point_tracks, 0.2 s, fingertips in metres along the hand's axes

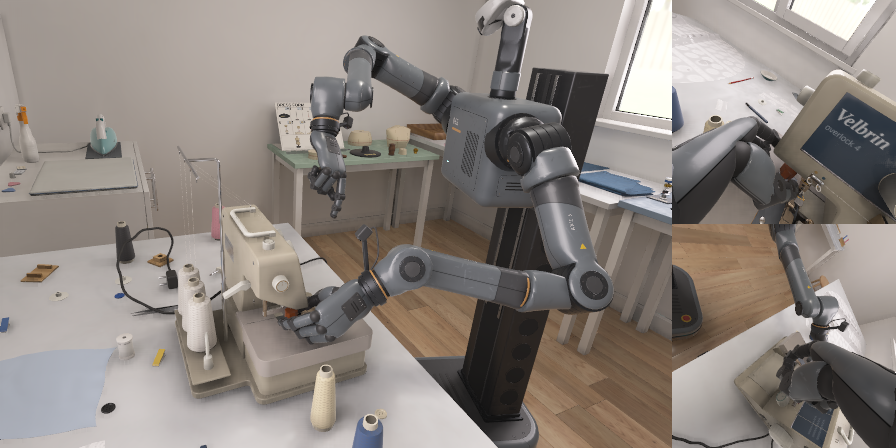R -44 -63 960, -47 79 40, 50 61 -61, 0, tips 35 77 95, 30 110 121, 6 40 65, -13 38 60. L -74 164 768, -77 26 57, 39 -52 76, 16, tips 16 -24 123, 26 -69 125, 6 -43 74, -13 -40 67. Base. Camera 1312, 6 -92 -38
0: (340.7, 148.6, 0.912)
1: (312.9, 192.3, 0.966)
2: (317.1, 197.4, 0.954)
3 thumb: (0.035, 0.077, 0.095)
4 index: (0.030, 0.110, 0.121)
5 middle: (0.006, 0.040, 0.065)
6 ring: (-0.013, 0.038, 0.060)
10: (346.5, 304.8, 0.699)
11: (297.8, 308.6, 0.782)
12: (288.5, 322.3, 0.755)
13 thumb: (0.016, -0.024, 0.123)
14 index: (0.026, -0.069, 0.125)
15 middle: (0.006, -0.043, 0.074)
16 ring: (-0.013, -0.040, 0.067)
base: (0.000, 0.000, 0.000)

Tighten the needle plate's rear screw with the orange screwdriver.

3 thumb: (0.035, 0.077, 0.094)
4 index: (0.029, 0.110, 0.120)
10: (346.2, 304.7, 0.700)
11: (297.8, 308.3, 0.783)
12: (288.1, 322.3, 0.755)
13 thumb: (0.017, -0.023, 0.124)
14 index: (0.025, -0.070, 0.125)
15 middle: (0.006, -0.044, 0.074)
16 ring: (-0.013, -0.040, 0.068)
